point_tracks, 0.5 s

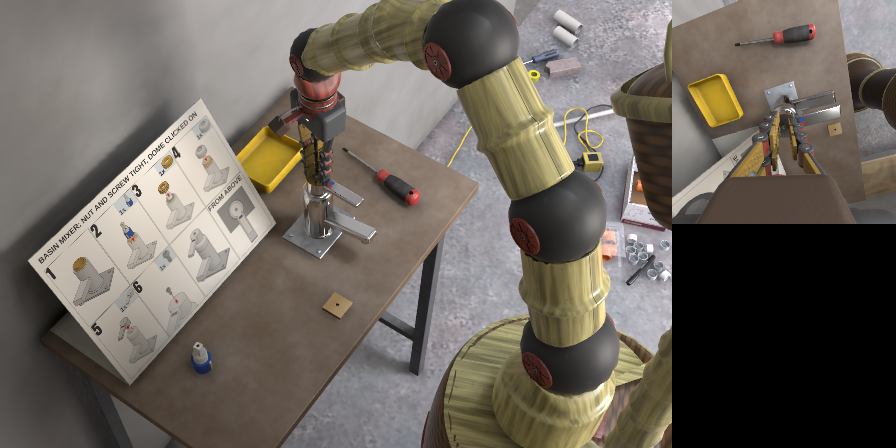R -29 -100 1690, 0 58 81, 64 62 -45, 14. Base. Camera 1493, 0 -58 -81
0: (317.5, 121.8, 1.593)
1: (312.7, 161.3, 1.698)
2: (324.7, 172.5, 1.683)
base: (0.000, 0.000, 0.000)

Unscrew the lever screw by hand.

0: (318.5, 124.5, 1.589)
1: (322.1, 164.2, 1.693)
2: (316.2, 175.0, 1.679)
